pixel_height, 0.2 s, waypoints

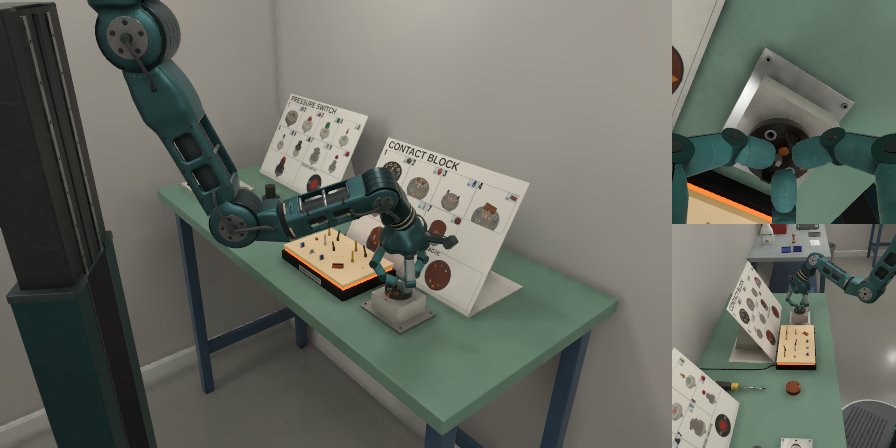R 130 582 915, 0 100 0, -78 0 -62, 15, tips 0 -16 136, 14 8 136, -14 8 136. Base. Camera 650, 0 43 90, 100 1 0

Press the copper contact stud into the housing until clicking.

R401284070500500500501t500500500i501500500m500500500 B500500500
